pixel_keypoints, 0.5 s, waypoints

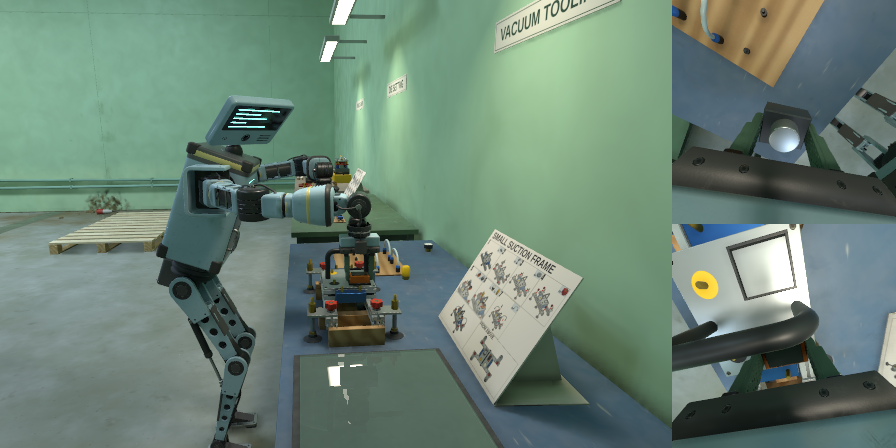R 67 150 1243, 1 98 21, 100 -3 7, 55. L -51 -29 1897, 1 98 19, -91 9 -40, 56. Base. Camera 529, -1 -98 -20

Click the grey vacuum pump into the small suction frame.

R522514501506576500538574501 L487448500481490501494488499 B500500499
